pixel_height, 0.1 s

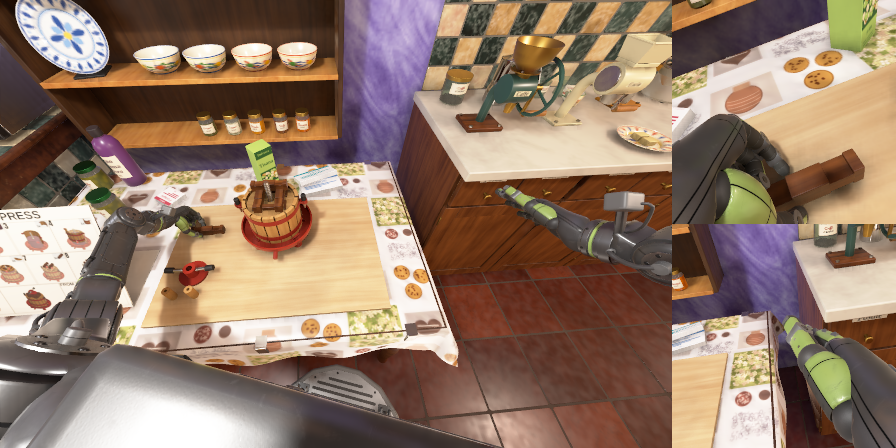R 331 389 299, -63 74 22, 32 -1 95, 28, tips 55 104 74, 26 141 100, 5 154 102, -18 145 97, -40 123 85. L -461 639 489, 35 93 5, 12 1 -99, 18, tips 15 -23 124, 15 -70 125, 6 -43 74, -10 -40 66, -22 -39 60. Base. Camera 674, 0 78 63, 100 0 0

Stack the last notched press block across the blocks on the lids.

R494228285500500500500i500503496m500500500r500499501l500500500 L200228035500500500496t500495500i500503500m500500500l501500500 B500500500
